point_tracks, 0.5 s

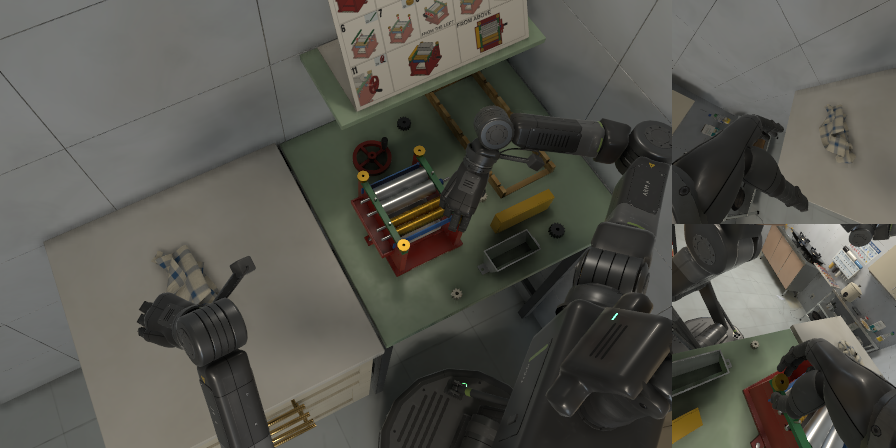R 277 -16 1297, 4 41 91, -48 81 -35, 32, tips 14 23 124, 23 70 125, 7 70 125, -10 41 66, -22 39 59. L -238 165 969, 3 42 91, 89 40 -22, 96, tips 15 12 123, 21 -106 124, 4 -106 125, -13 -107 122, -28 -104 102. Base. Camera 1329, -3 -42 -91
0: (471.7, 189.9, 1.188)
1: (467.0, 206.1, 1.306)
2: (457.4, 225.1, 1.288)
3: (0.014, 0.023, 0.124)
4: (0.023, 0.070, 0.125)
5: (0.007, 0.070, 0.125)
6: (-0.010, 0.041, 0.066)
7: (-0.022, 0.039, 0.059)
10: (167.1, 302.8, 0.860)
11: (218.7, 340.4, 0.956)
12: (159.0, 309.3, 0.982)
13: (0.015, 0.012, 0.123)
14: (0.021, -0.106, 0.124)
15: (0.004, -0.106, 0.125)
16: (-0.013, -0.107, 0.122)
17: (-0.028, -0.104, 0.102)
base: (0.000, 0.000, 0.000)

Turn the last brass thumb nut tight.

0: (471.4, 190.1, 1.188)
1: (461.7, 204.8, 1.308)
2: (461.9, 226.4, 1.287)
5: (0.008, 0.071, 0.125)
7: (-0.021, 0.039, 0.060)
10: (166.7, 303.1, 0.860)
11: (218.5, 340.5, 0.956)
12: (158.8, 309.4, 0.982)
